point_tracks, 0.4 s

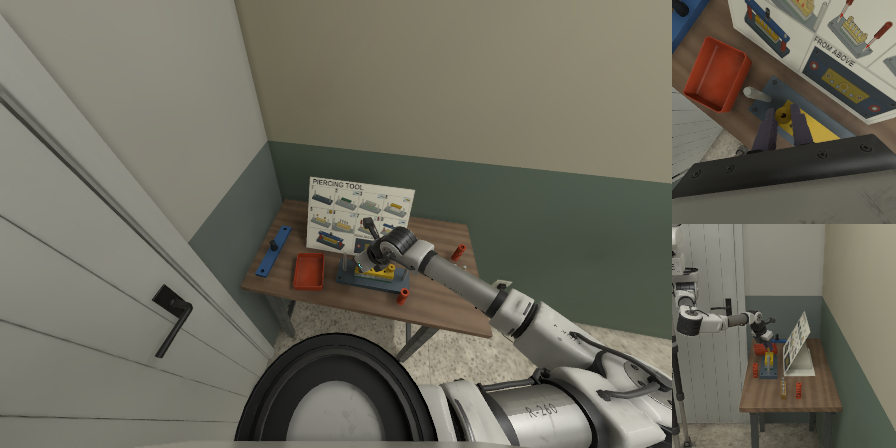R 76 113 717, -28 30 91, 80 -45 40, 20. Base. Head 0 49. Camera 712, 0 -66 -75
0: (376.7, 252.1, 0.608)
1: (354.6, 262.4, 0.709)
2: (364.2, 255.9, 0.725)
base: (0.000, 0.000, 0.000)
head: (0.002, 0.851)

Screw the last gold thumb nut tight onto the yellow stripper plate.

0: (376.3, 252.7, 0.608)
1: (356.8, 261.3, 0.713)
2: (361.6, 258.0, 0.721)
